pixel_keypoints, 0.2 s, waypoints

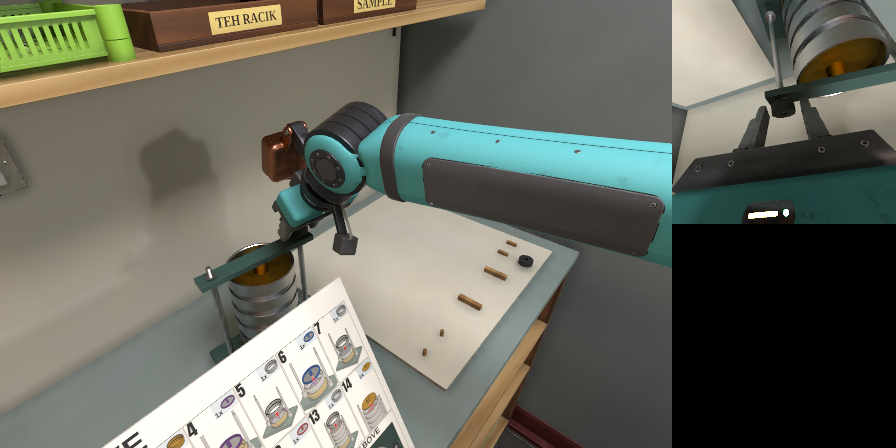R -61 4 629, -35 40 85, -78 38 -50, 44. Base. Camera 1407, -3 -83 -56

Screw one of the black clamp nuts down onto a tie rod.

R498438532473487511450516490 B500500500
